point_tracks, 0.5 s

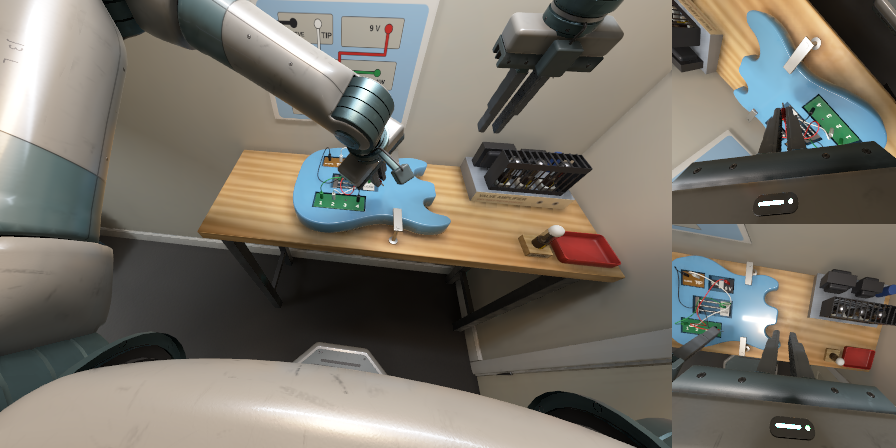R 307 -197 448, 2 40 92, 99 10 -7, 17. L 103 -110 552, 27 14 95, -65 76 7, 8. Base. Camera 535, 0 -58 -82
0: (539.0, 58.3, 0.338)
1: (480.6, 122.4, 0.449)
2: (500.3, 123.7, 0.447)
10: (371.5, 157.2, 0.437)
11: (373.3, 182.2, 0.553)
12: (381.1, 173.2, 0.550)
base: (0.000, 0.000, 0.000)

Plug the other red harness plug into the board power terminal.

10: (359.6, 174.3, 0.442)
11: (347.9, 182.4, 0.561)
12: (355.5, 179.8, 0.562)
